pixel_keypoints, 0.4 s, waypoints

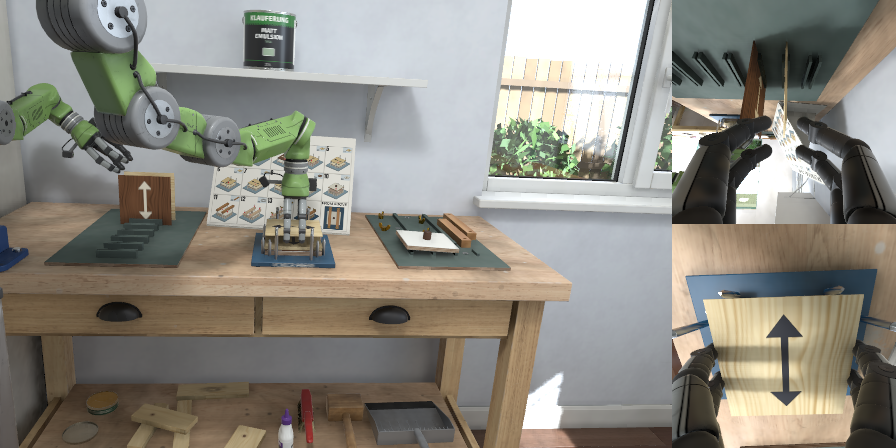R -108 14 1348, -5 96 28, -9 -28 96, 126, tips 18 -75 145, 18 79 143, -18 78 143, -18 -76 145. L -606 -173 1490, 72 64 26, -10 -28 96, 27, tips 19 21 146, 18 -22 146, -18 -21 146, -18 22 146. Base. Camera 1323, 6 -96 -27

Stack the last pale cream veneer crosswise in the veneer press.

R459442502458523505457499499t500507502i500492503m500491503r500508503 L263388510299429506296432514t500493500i500506500m500506500r500494500 B500500500
